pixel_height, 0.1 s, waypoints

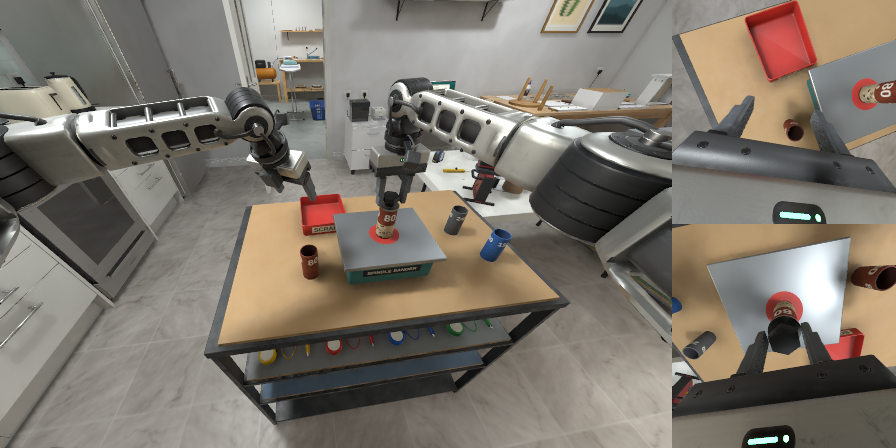R 129 293 442, 0 100 0, -98 0 -21, 47. L -96 282 456, 18 90 40, 92 0 -40, 79. Base. Head 11 40. Camera 513, 0 64 77, 100 0 0

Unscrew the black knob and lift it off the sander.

R390198219500501500506 L295190232500500500500 B500500500 E499499
